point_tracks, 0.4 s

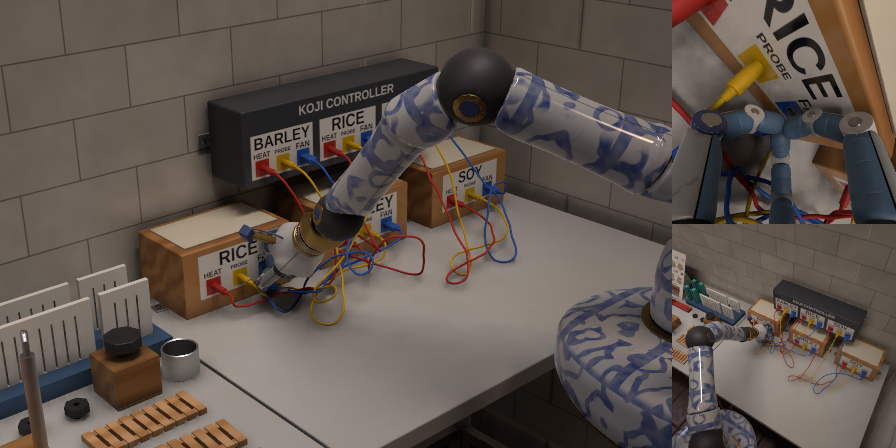R -110 77 1652, -45 35 82, 50 -66 56, 0, tips 0 -8 134, 4 4 131, -9 1 132. Base. Camera 1548, -1 -92 -38
0: (299.6, 245.3, 1.553)
1: (265.9, 273.4, 1.646)
2: (272.3, 265.2, 1.657)
3: (0.000, -0.008, 0.134)
4: (0.004, 0.004, 0.131)
5: (-0.009, 0.001, 0.132)
base: (0.000, 0.000, 0.000)

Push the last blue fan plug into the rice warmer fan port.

0: (301.1, 245.5, 1.551)
1: (267.5, 274.2, 1.644)
2: (274.0, 266.0, 1.655)
3: (0.000, -0.006, 0.131)
4: (0.006, 0.001, 0.131)
5: (-0.004, 0.002, 0.131)
